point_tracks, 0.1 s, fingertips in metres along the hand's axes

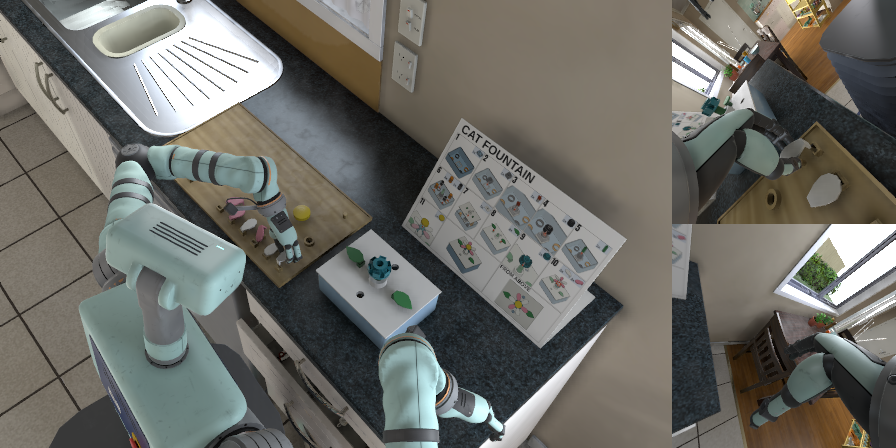R 192 303 1000, 0 59 81, 97 20 -15, 81, tips 13 -10 103, 18 89 104, 3 90 105. L -112 67 1463, 0 59 80, -66 -61 45, 18, tips 13 -24 104, 20 -54 105, 6 -55 105. Base. Camera 1269, 0 -59 -80
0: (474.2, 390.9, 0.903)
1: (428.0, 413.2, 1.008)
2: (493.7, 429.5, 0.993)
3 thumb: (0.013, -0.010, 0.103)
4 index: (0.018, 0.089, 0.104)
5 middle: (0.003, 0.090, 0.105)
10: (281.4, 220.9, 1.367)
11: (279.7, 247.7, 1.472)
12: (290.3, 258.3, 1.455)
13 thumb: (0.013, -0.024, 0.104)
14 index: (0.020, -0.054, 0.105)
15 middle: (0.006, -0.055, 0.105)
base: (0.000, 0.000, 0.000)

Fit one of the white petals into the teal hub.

0: (474.4, 391.1, 0.903)
1: (428.1, 413.3, 1.008)
2: (493.8, 429.7, 0.993)
10: (288.1, 213.7, 1.338)
11: (288.5, 243.6, 1.440)
12: (294.8, 250.3, 1.429)
13 thumb: (0.015, -0.041, 0.099)
14 index: (0.019, -0.046, 0.103)
15 middle: (0.005, -0.047, 0.102)
